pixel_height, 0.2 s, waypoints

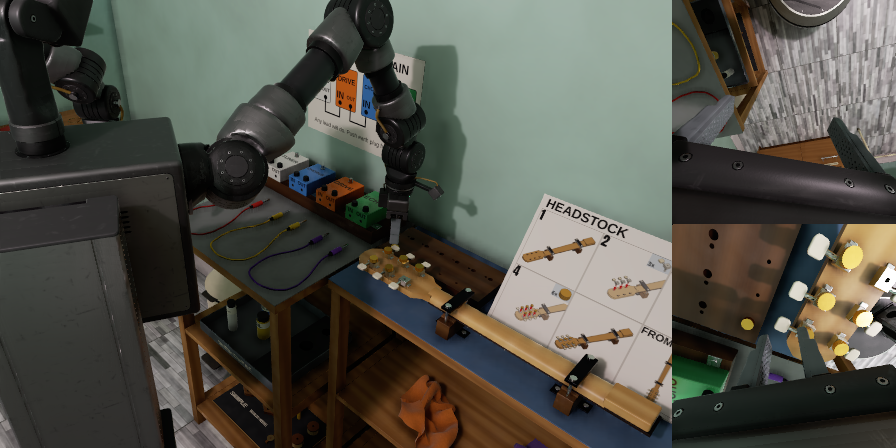R 163 717 1108, 0 100 -1, -14 -1 -99, 31. L -477 618 1103, 0 100 0, -94 0 -33, 110. Base. Camera 829, 2 53 85, 100 -3 0

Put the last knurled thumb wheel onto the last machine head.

R395231088501410500500 L114190211 B500500500
